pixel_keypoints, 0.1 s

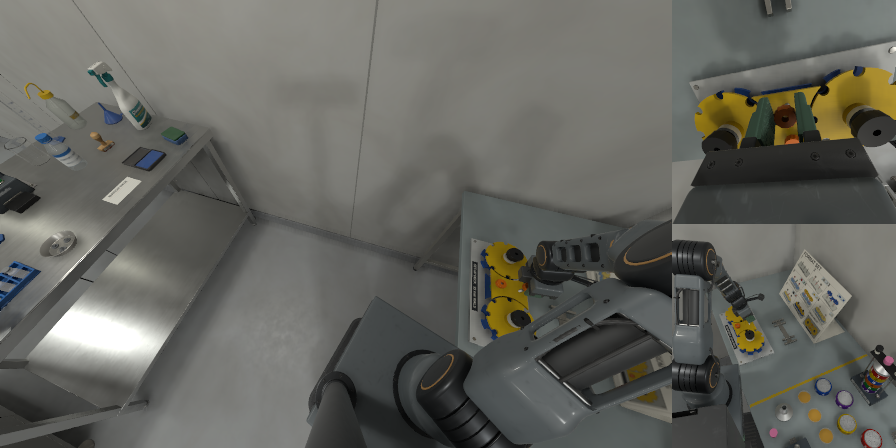R 566 182 642, 32 58 75, -32 81 -49, 27. Base. Camera 1600, 0 -52 -86

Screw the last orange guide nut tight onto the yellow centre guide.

R708568515692587508693603519
